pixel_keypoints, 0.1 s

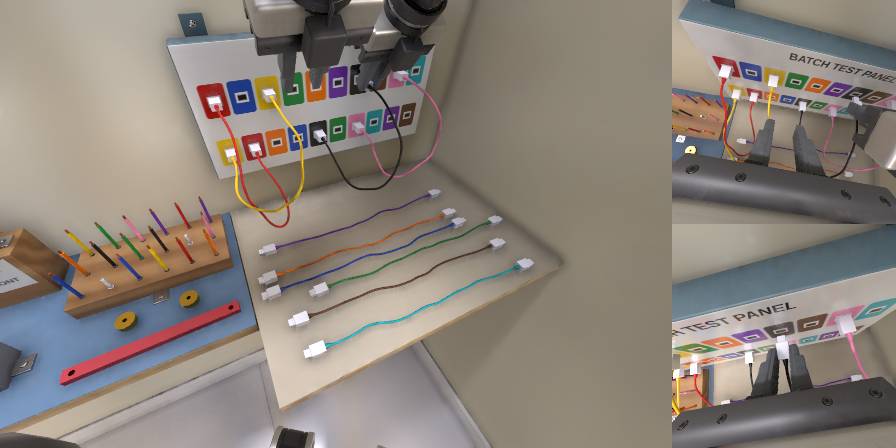R 55 -239 433, -26 15 95, 91 -30 29, 15. L -42 -181 322, -22 11 97, 93 -28 25, 26. Base. Head 9 46. Camera 396, 0 -70 -71

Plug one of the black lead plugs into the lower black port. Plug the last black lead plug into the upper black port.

R565183517524283518534279508 L478138500 B500500500 E499499
